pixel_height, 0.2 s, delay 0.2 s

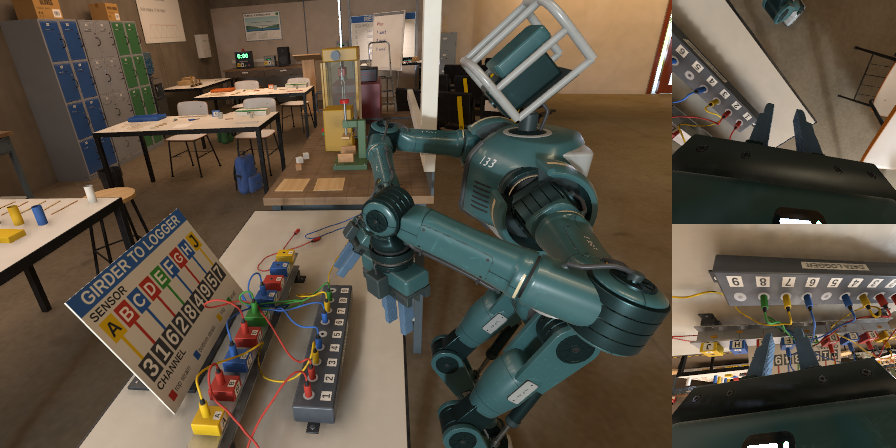R -21 518 854, -59 80 -10, 18 1 -98, 29. L 78 447 557, 8 100 5, 54 0 -84, 29. Base. Camera 672, -3 42 91, 100 6 0

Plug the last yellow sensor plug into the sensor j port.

R340246161515469455500 L398319225
